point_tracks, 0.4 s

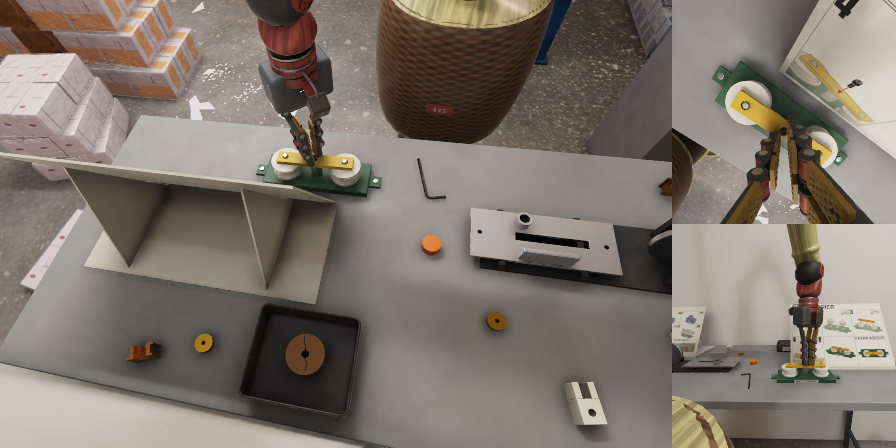R -44 -132 649, 7 48 87, -88 44 -17, 8. Camera 567, -7 -49 -87
0: (299.5, 94.5, 0.544)
1: (317.2, 144.9, 0.651)
2: (303.1, 151.3, 0.647)

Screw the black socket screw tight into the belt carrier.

0: (299.6, 94.0, 0.545)
1: (315.9, 145.9, 0.650)
2: (305.3, 149.8, 0.648)
